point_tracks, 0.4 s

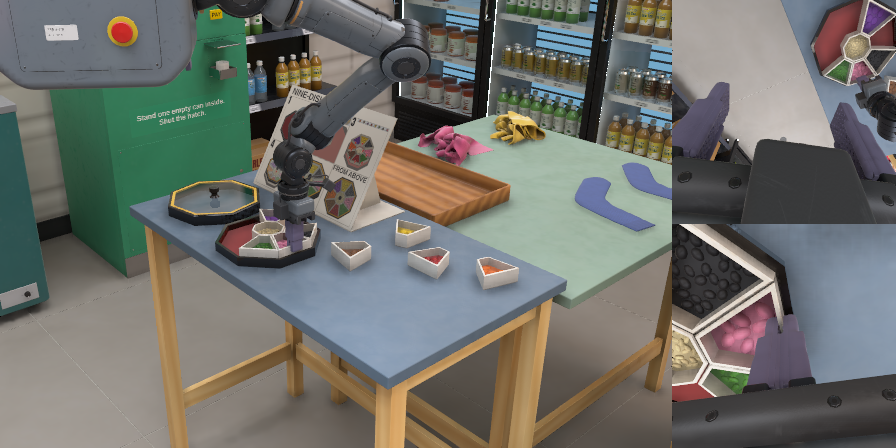R -94 47 1740, 0 90 43, 62 34 -71, 2. L -372 -344 1646, 0 91 42, 100 -4 9, 94. Base. Camera 1674, 0 -91 -42
0: (292.6, 195.2, 1.689)
1: (290.9, 241.7, 1.748)
2: (296.6, 245.3, 1.732)
10: (157.1, 6.5, 1.595)
11: (189.4, 62.9, 1.651)
12: (135.8, 64.1, 1.641)
base: (0.000, 0.000, 0.000)

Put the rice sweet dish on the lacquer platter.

0: (292.6, 195.7, 1.689)
1: (288.4, 240.7, 1.756)
2: (299.2, 247.4, 1.726)
